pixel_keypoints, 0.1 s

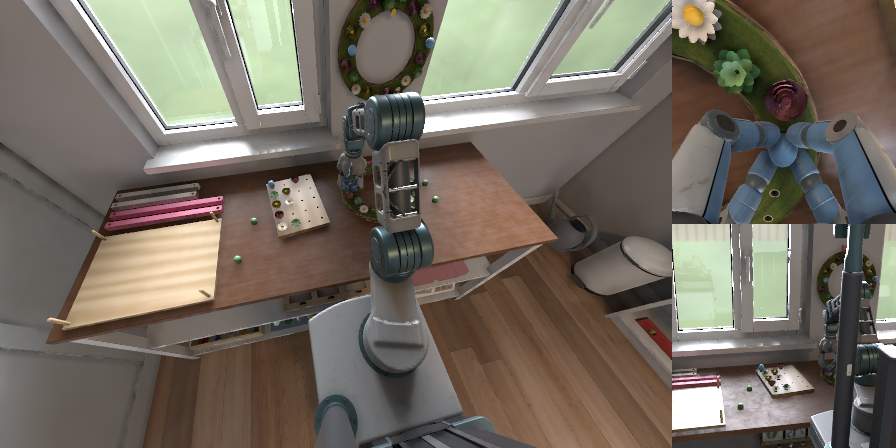R 59 -156 915, 0 56 83, -61 -66 45, 19, tips 0 -18 156, 17 0 157, 0 19 156, -21 0 156. Base. Camera 1491, 0 -57 -82

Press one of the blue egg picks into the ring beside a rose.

R515409511515447512511442505t500520489i467500478m500468479r533500479 B500500500
